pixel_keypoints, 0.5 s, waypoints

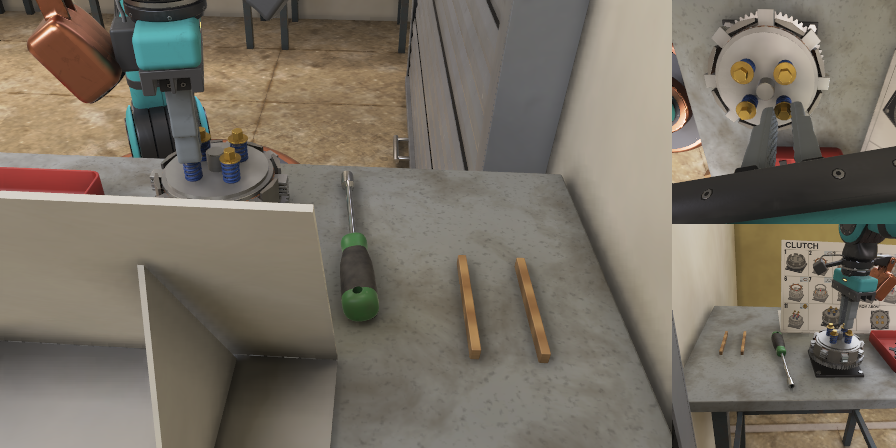R -136 -75 553, -1 79 61, 18 60 -78, 15. Camera 391, 0 -79 -61

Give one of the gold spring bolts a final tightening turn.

R334160490355342499358377486
